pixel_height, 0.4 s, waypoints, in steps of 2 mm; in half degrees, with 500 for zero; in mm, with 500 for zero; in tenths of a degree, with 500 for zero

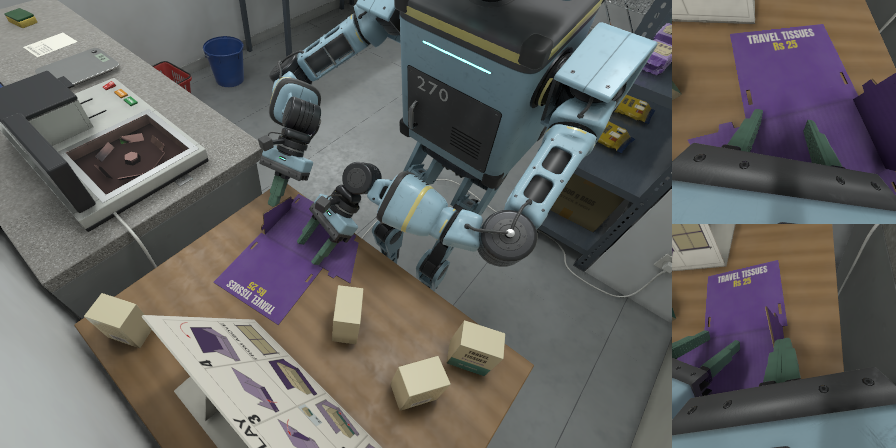R -127 694 608, -32 77 -56, -87 0 49, 0. L -38 744 504, -54 74 -39, -53 6 85, 59. Base. Camera 1644, 2 79 62, 100 -3 0

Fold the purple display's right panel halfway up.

R264200477515499499560 L309249448501499498501 B500499500
